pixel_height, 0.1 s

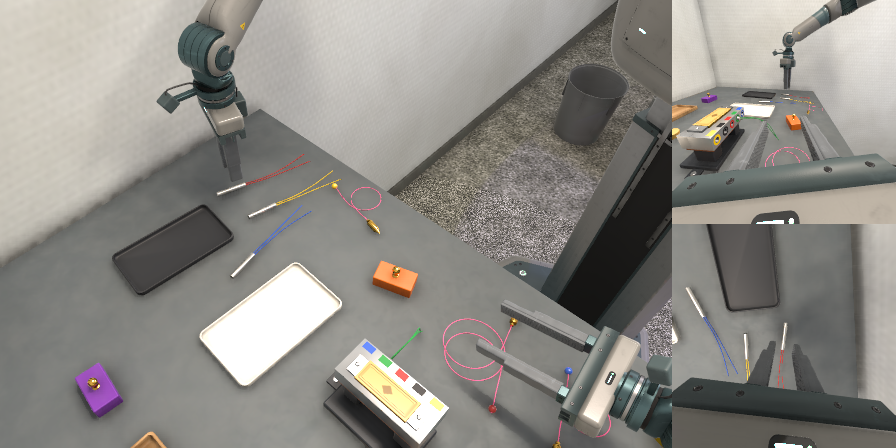R -202 736 747, 0 100 0, -44 0 90, 31. L 231 682 368, -76 17 62, 60 -17 78, 60. Base. Camera 797, 0 77 63, 100 0 0

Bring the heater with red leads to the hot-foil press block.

R232169054500499501497 L497327115 B500500500
